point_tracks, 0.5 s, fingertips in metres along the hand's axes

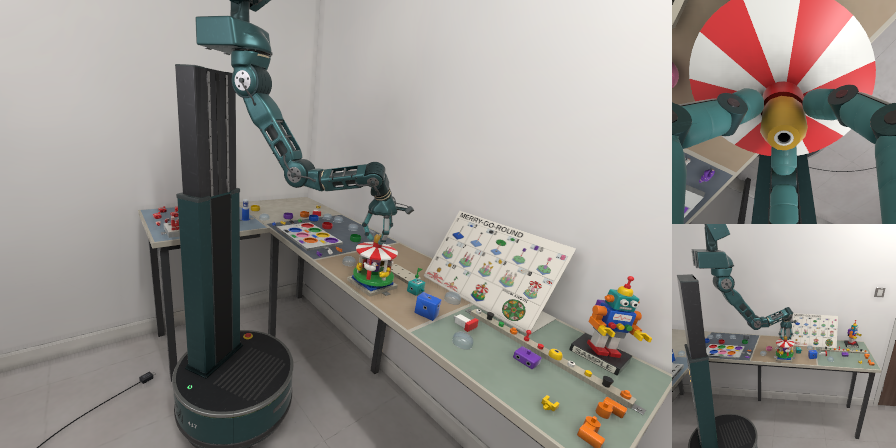R 151 51 1176, -10 95 31, -72 15 -68, 32, tips 0 -24 152, 20 12 152, -22 12 152. Base. Camera 1391, 9 -94 -32
0: (382.3, 204.8, 1.140)
1: (382.0, 236.0, 1.194)
2: (372.9, 238.6, 1.159)
3 thumb: (0.000, -0.024, 0.152)
4 index: (0.020, 0.012, 0.152)
5 middle: (-0.022, 0.012, 0.152)
base: (0.000, 0.000, 0.000)

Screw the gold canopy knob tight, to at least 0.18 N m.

0: (382.5, 204.7, 1.138)
1: (375.5, 234.4, 1.202)
2: (380.1, 240.1, 1.150)
3 thumb: (0.000, -0.025, 0.152)
4 index: (0.023, 0.014, 0.153)
5 middle: (-0.023, 0.014, 0.153)
